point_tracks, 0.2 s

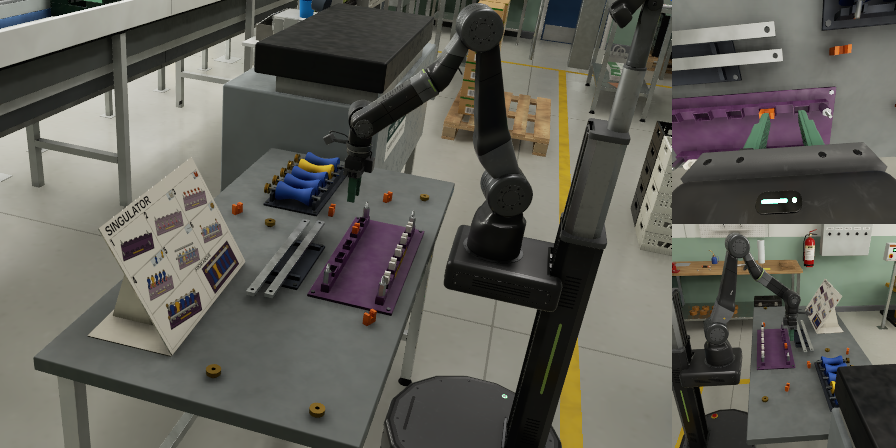R 48 -82 1946, -10 89 44, 26 -40 88, 40. Base. Camera 916, 9 -89 -44
0: (357.3, 152.6, 1.893)
1: (349.8, 197.5, 1.919)
2: (355.1, 189.5, 1.972)
base: (0.000, 0.000, 0.000)

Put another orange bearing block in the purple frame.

0: (350.6, 145.9, 1.931)
1: (343.5, 189.9, 1.958)
2: (348.7, 182.0, 2.011)
